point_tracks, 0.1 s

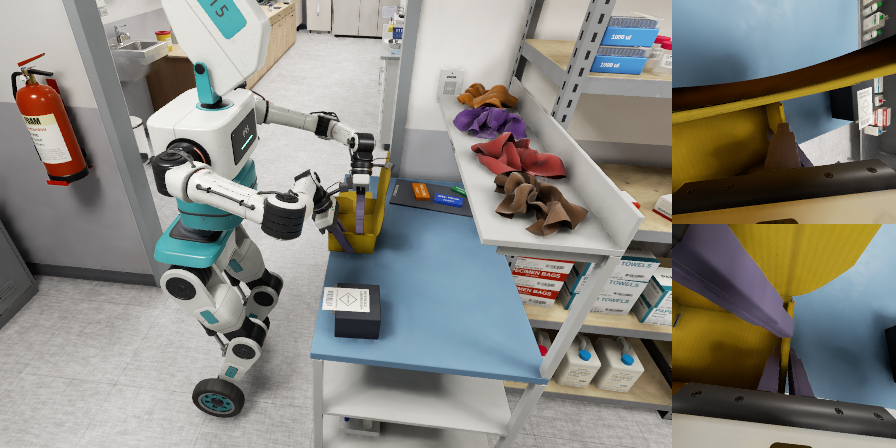R 42 74 1238, 48 74 47, -9 58 -81, 13. L 72 16 1206, -3 99 11, -8 11 -99, 0. Base. Camera 1621, 2 -81 -58
0: (330.0, 218.1, 1.181)
1: (348.8, 243.3, 1.252)
2: (348.2, 250.0, 1.225)
10: (360.1, 188.9, 1.193)
11: (358.5, 228.7, 1.196)
12: (358.7, 227.9, 1.216)
base: (0.000, 0.000, 0.000)

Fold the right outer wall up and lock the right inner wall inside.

0: (330.2, 219.0, 1.182)
1: (348.8, 244.2, 1.253)
2: (348.1, 250.9, 1.226)
10: (359.9, 194.4, 1.203)
11: (358.5, 233.7, 1.210)
12: (358.6, 232.6, 1.231)
